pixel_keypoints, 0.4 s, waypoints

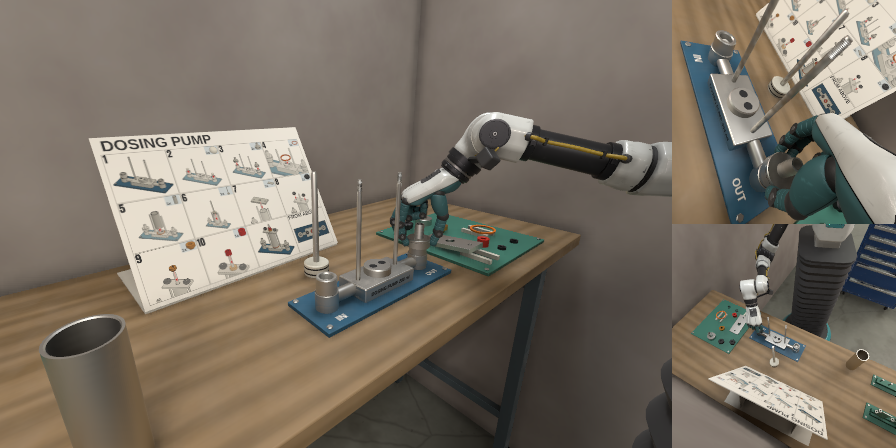R 162 28 664, 0 95 32, -98 -5 17, 36, tips 15 21 124, 24 71 125, 6 73 125, -10 40 61, -21 40 54. Base. Camera 1133, -1 -95 -33

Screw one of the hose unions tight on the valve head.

R586430500589524482574515518t504534488i498483495m499482494r500501497l500501497 B500500500
